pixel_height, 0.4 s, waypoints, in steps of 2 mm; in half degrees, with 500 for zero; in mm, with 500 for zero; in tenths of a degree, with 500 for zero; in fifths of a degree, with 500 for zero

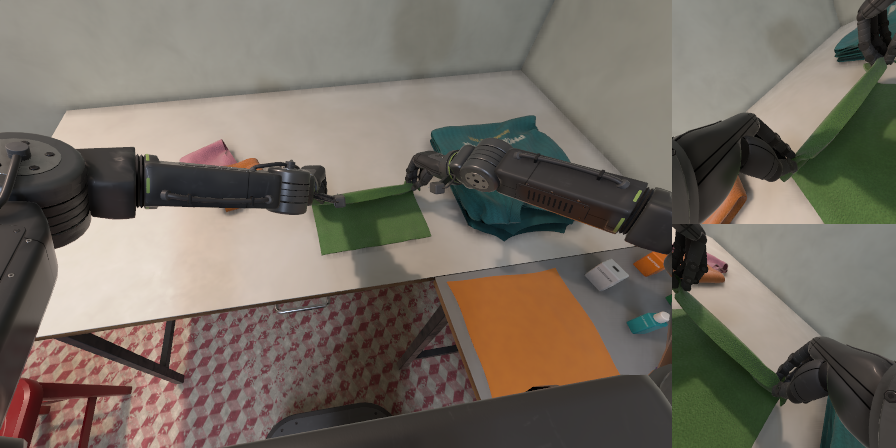R 175 520 483, -18 98 11, -39 -17 91, 0, tips 11 32 105, 18 46 105, 2 44 107, -11 38 102, -23 40 92. L -32 520 447, 14 98 15, -8 16 -98, 1, tips 13 -31 105, 18 -44 106, 3 -46 105, -10 -38 102, -23 -40 92. Base. Head -9 54. Camera 1396, 0 81 58, 100 0 0

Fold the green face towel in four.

R414201425497503497501t506534482i499486494m502488494r500500501l500500500 L324215425495497503499t504467483i498521490m501509496r500500500l500499500
